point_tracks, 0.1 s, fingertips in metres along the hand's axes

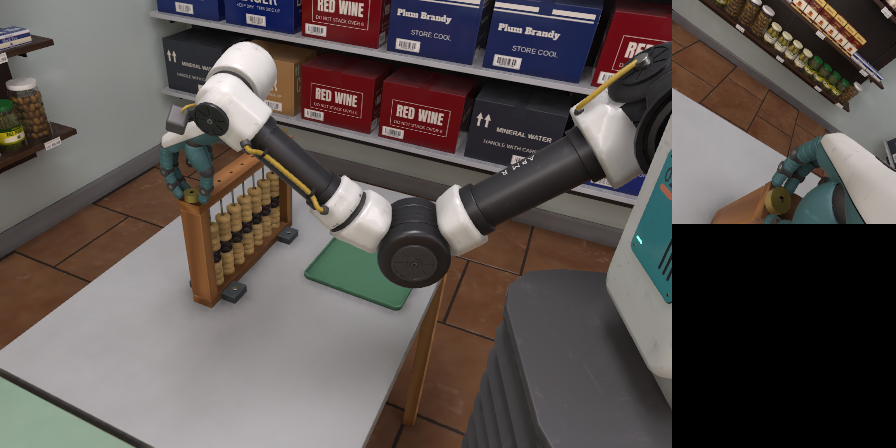R -221 -50 796, -3 82 56, -86 -31 41, 26, tips 14 26 124, 24 67 126, 6 68 126, -10 41 64, -21 39 57. Base. Camera 650, 4 -82 -57
0: (180.9, 117.5, 0.728)
1: (202.8, 195.0, 0.786)
2: (180.4, 186.3, 0.805)
3 thumb: (0.014, 0.026, 0.124)
4 index: (0.024, 0.067, 0.126)
5 middle: (0.006, 0.068, 0.126)
6 ring: (-0.010, 0.041, 0.064)
7 little: (-0.021, 0.039, 0.057)
base: (0.000, 0.000, 0.000)

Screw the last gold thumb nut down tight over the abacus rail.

0: (181.2, 117.0, 0.729)
1: (207.1, 190.5, 0.797)
2: (176.2, 189.8, 0.796)
6 ring: (-0.010, 0.041, 0.066)
7 little: (-0.021, 0.039, 0.059)
